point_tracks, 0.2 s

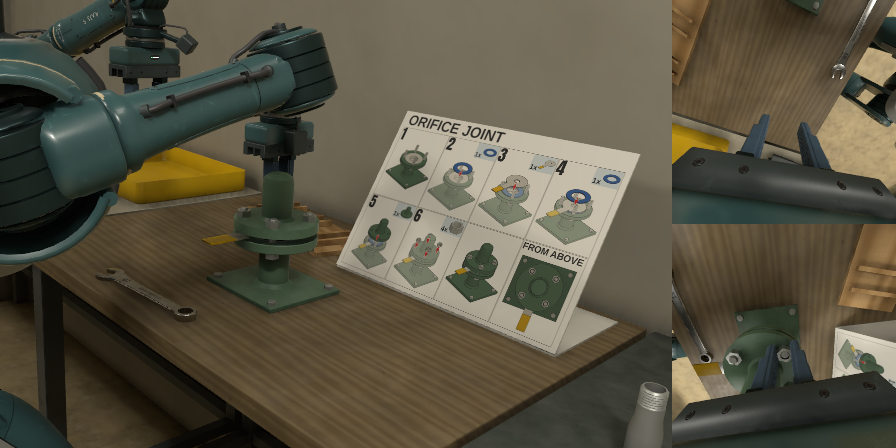R -93 -41 1131, -6 96 27, 64 -17 75, 19. L -322 -175 1202, -7 96 28, -61 18 -77, 40. Base. Camera 412, 8 -96 -28
0: (279.4, 121.8, 1.099)
1: (268.0, 198.9, 1.117)
2: (285.0, 195.3, 1.146)
10: (144.4, 46.7, 1.169)
11: (129.8, 120.7, 1.179)
12: (158.8, 118.4, 1.226)
base: (0.000, 0.000, 0.000)

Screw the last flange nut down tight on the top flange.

0: (281.0, 121.8, 1.100)
1: (267.4, 197.3, 1.126)
2: (288.6, 196.6, 1.139)
10: (144.5, 46.8, 1.169)
11: (129.7, 120.7, 1.179)
12: (158.9, 118.5, 1.226)
